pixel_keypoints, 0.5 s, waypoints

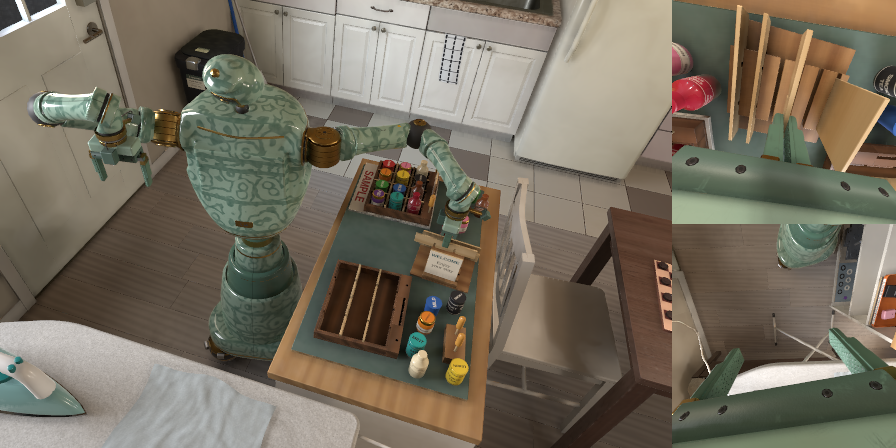R -548 -120 1227, -6 71 70, 99 12 -3, 110. L 342 57 1458, -6 71 70, -36 64 -68, 4. Base. Camera 1149, 6 -71 -70

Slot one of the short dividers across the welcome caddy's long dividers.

R278373501 L594471435585519441586513437 B500500500
